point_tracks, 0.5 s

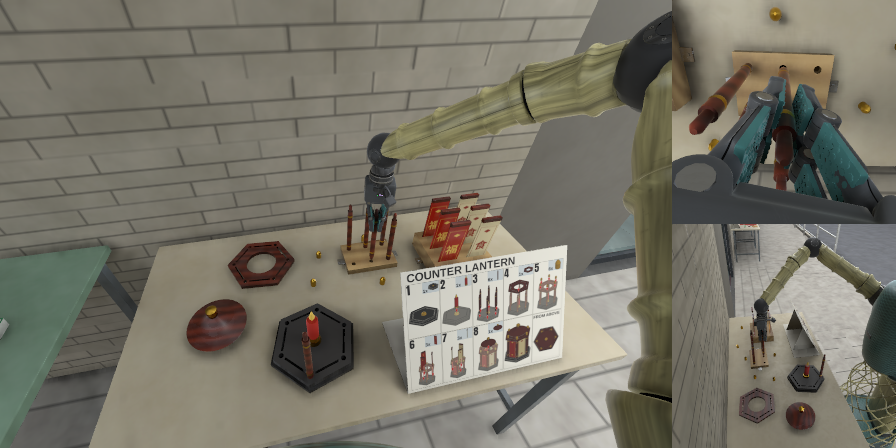R 118 -6 881, -1 76 65, -100 -4 3, 11. Base. Head -3 40. Camera 759, 0 -76 -65
0: (378.7, 187.3, 0.803)
1: (379.7, 221.2, 0.880)
2: (369.4, 220.8, 0.881)
base: (0.000, 0.000, 0.000)
head: (-0.052, 0.703)

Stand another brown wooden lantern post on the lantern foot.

0: (360.9, 171.3, 0.737)
1: (361.7, 209.5, 0.815)
2: (354.5, 209.2, 0.816)
